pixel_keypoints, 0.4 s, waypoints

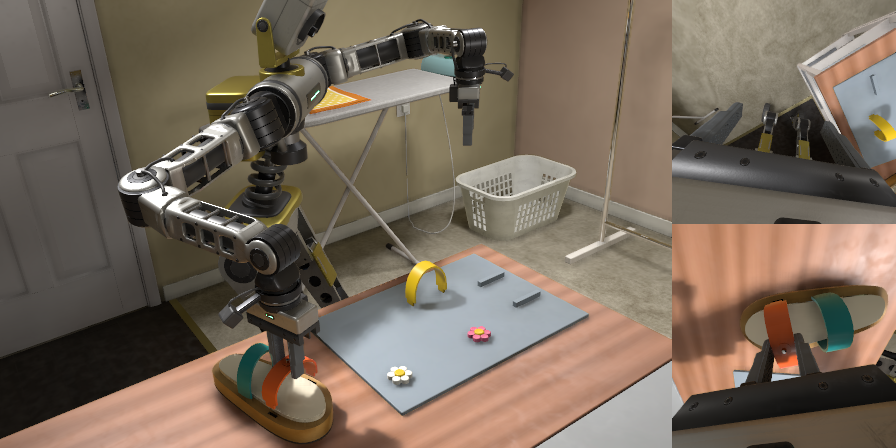R -76 224 1011, 7 90 44, -77 -23 59, 29. L 315 -219 1518, 7 90 43, -22 44 -87, 110. Base. Camera 733, -7 -90 -43

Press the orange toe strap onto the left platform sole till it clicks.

R445617503461719506444705500 L631287500 B500500500
